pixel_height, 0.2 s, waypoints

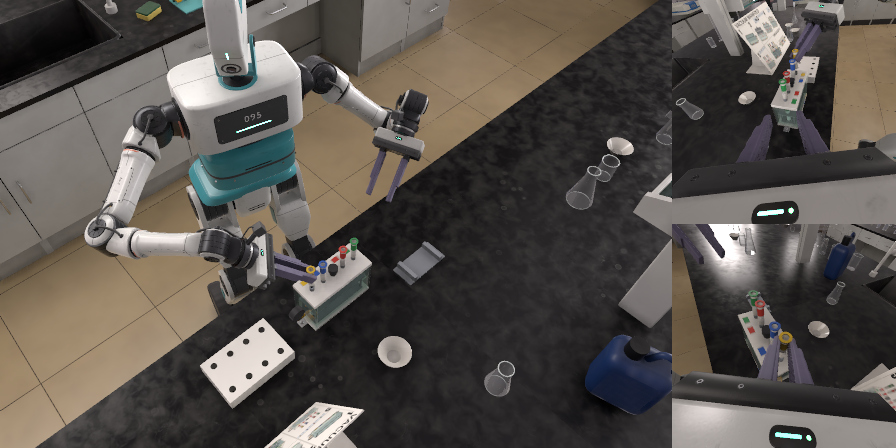R -54 1152 742, 79 60 10, 12 0 -99, 14. L 126 1113 972, -35 57 -74, -90 0 43, 46. Base. Camera 1357, 1 79 62, 100 -1 0

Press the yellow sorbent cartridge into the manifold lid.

R309276195500500501486 L379193243 B500500500
